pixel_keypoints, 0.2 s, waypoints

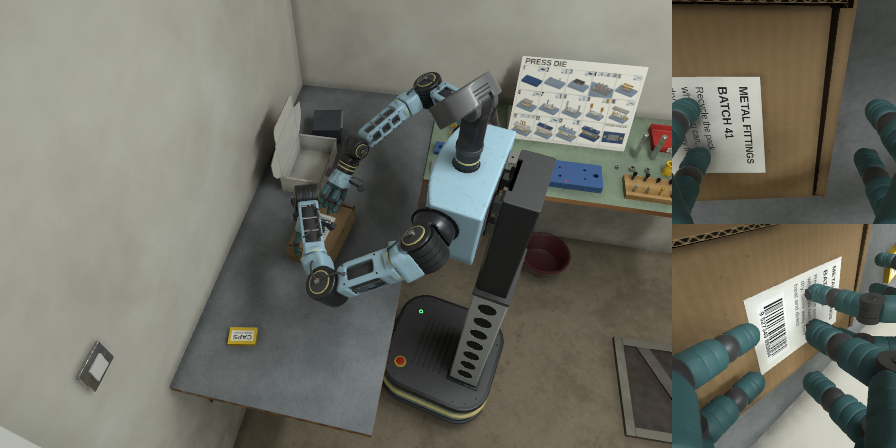R -28 -56 1745, -42 87 27, -37 11 -92, 27, tips 18 -22 131, 19 21 131, -19 21 131, -19 -21 131. L -84 56 1695, 1 63 77, -39 72 -58, 102, tips 19 58 131, 19 -60 131, -19 -59 131, -19 57 131. Base. Camera 1462, -6 -61 -79

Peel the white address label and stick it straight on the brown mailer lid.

R509413505497460507490461502t500500500i500502500m500502500r500498500 L472491507466545505480511502t500499500i500509503m500504502r500500500 B500500500
